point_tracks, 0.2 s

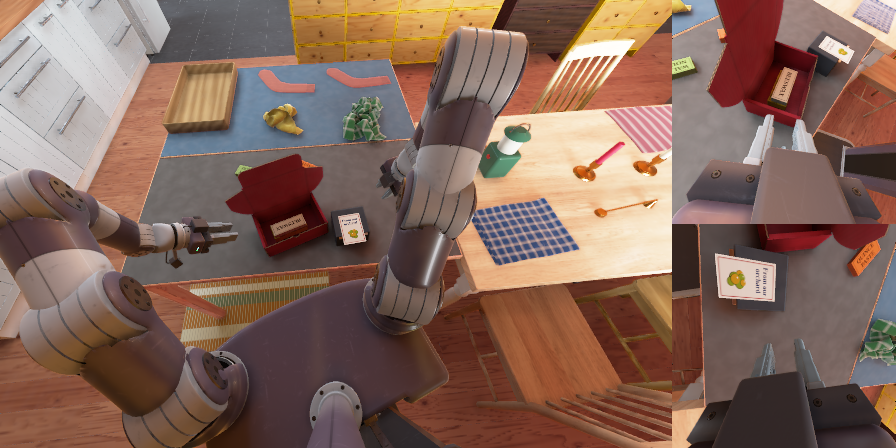R 149 -106 788, -21 26 94, -41 -90 16, 30. L -317 24 755, 62 -6 78, 58 70 -42, 29. Base. Camera 847, -1 -50 -87
0: (400.5, 171.3, 0.675)
1: (386.5, 195.9, 0.784)
2: (379.4, 181.8, 0.792)
10: (185.2, 234.8, 0.662)
11: (232.2, 237.1, 0.745)
12: (225.5, 225.2, 0.766)
base: (0.000, 0.000, 0.000)

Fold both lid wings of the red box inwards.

0: (392.0, 161.0, 0.701)
1: (376.1, 189.6, 0.800)
2: (369.3, 176.2, 0.812)
10: (175.9, 221.3, 0.680)
11: (223.2, 226.9, 0.759)
12: (218.1, 215.0, 0.781)
